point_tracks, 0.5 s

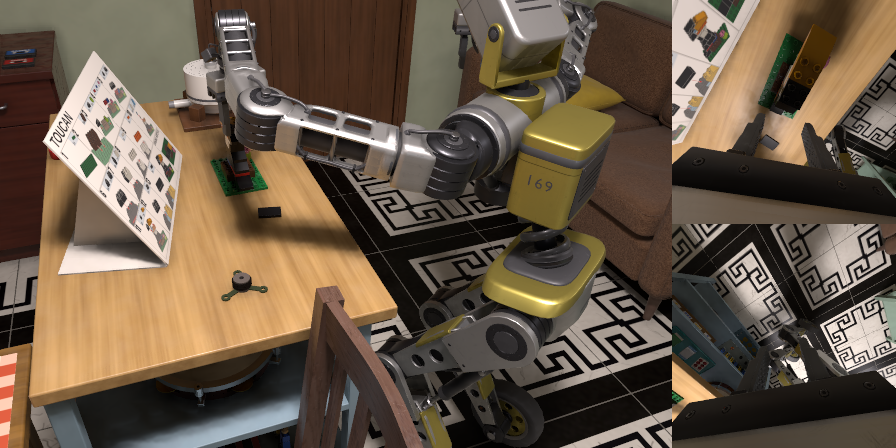R 327 -385 1403, -2 82 57, 100 0 4, 42. L -202 -207 1240, -2 82 57, 83 -31 47, 52. Base. Camera 1509, 2 -82 -57
0: (479.8, 10.5, 1.335)
1: (458.7, 61.9, 1.402)
2: (484.4, 62.2, 1.404)
10: (235.0, 70.3, 1.172)
11: (254.4, 121.4, 1.257)
12: (223.7, 129.2, 1.223)
base: (0.000, 0.000, 0.000)

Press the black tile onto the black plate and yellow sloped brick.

0: (479.8, 10.5, 1.334)
1: (458.7, 61.9, 1.402)
2: (484.4, 62.2, 1.404)
10: (259.1, 122.6, 1.129)
11: (265.5, 167.7, 1.228)
12: (259.1, 185.6, 1.169)
